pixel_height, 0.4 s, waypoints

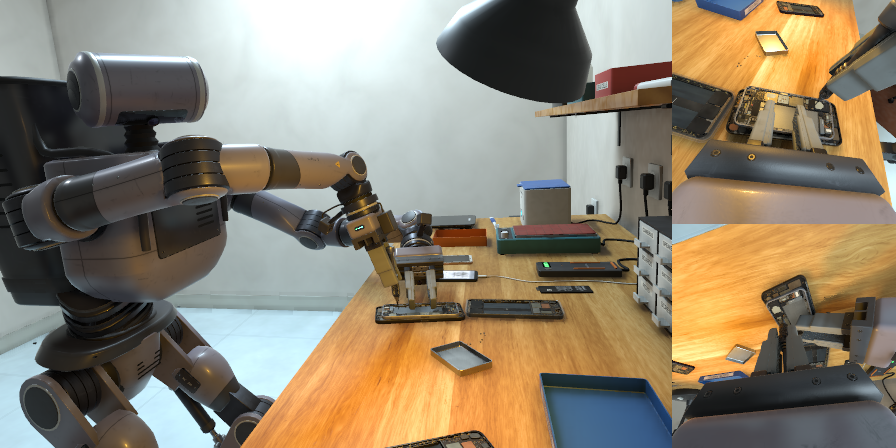R 77 259 834, 31 94 -14, 35 2 94, 13. L 134 313 853, -11 49 -87, -99 0 13, 28. Camera 339, -2 18 98, 100 9 0

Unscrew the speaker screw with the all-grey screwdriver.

R393275079500597498490 L421302019502500500500
